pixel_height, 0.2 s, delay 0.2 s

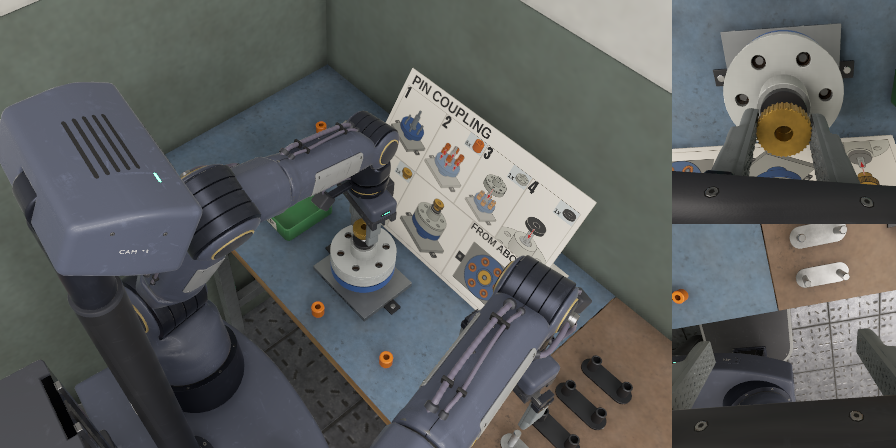R 208 857 373, 0 100 0, 57 0 -82, 110. L 48 973 710, 0 100 0, -51 0 86, 38. Base. Camera 1133, 0 80 59, 100 0 0

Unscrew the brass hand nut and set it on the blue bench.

R495382276500500500500 L347218177500528500487 B500500500
